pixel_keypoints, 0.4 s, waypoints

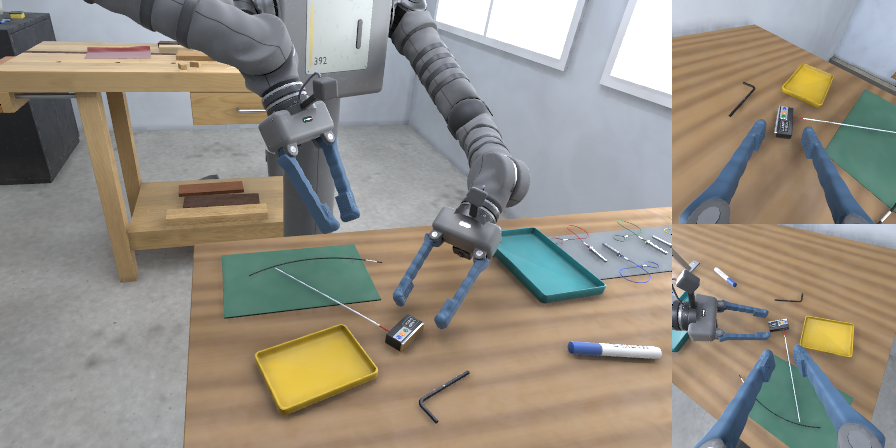R 3 -11 637, 41 91 9, -64 36 -68, 30. L 130 123 671, -56 78 -27, -77 -36 53, 56. Camera 476, 6 -86 -51

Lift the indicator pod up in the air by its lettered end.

R466372501 L616539492556618492600653493
